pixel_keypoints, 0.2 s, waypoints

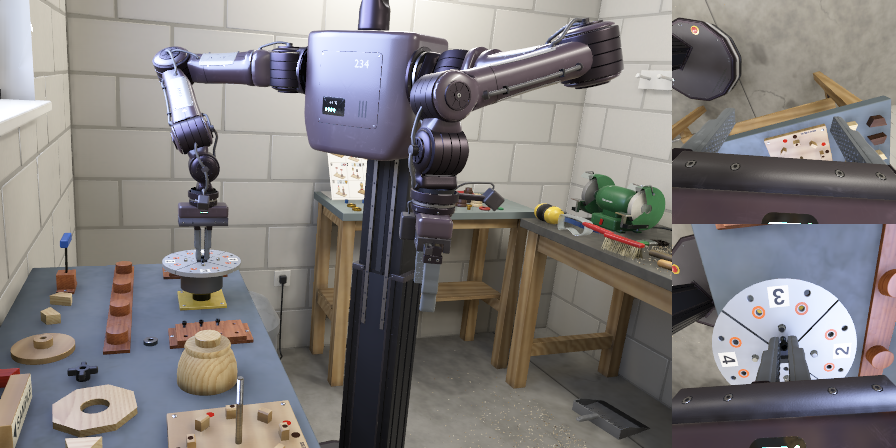R -315 71 1364, -7 97 24, -95 1 -31, 8. L 133 98 873, -7 97 24, -6 24 -97, 110. Base. Camera 552, 7 -97 -25

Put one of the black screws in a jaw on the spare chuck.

R368469500372544499363543501 L595480499590619499583574499 B500500500
